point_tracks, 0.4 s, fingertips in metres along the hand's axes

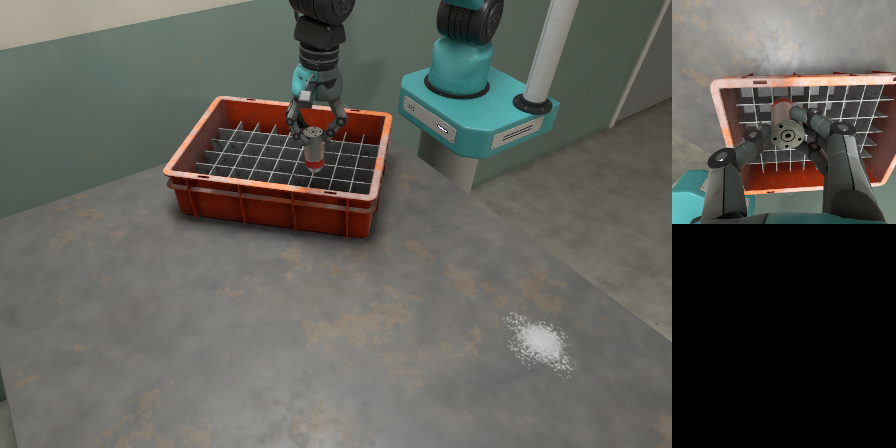R -35 -152 830, -7 75 66, -99 -14 5, 28, tips 0 -19 121, 19 13 122, 0 24 124, -19 15 122. Camera 668, 1 -73 -68
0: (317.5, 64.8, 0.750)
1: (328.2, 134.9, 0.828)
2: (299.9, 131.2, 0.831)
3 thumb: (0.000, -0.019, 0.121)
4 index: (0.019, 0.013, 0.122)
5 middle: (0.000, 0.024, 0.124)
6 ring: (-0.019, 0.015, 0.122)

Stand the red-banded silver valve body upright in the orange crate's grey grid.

0: (323.3, 83.3, 0.816)
1: (328.2, 145.8, 0.896)
2: (309.8, 143.3, 0.897)
3 thumb: (0.000, -0.006, 0.116)
4 index: (0.019, 0.010, 0.121)
5 middle: (0.000, 0.007, 0.120)
6 ring: (-0.019, 0.011, 0.121)
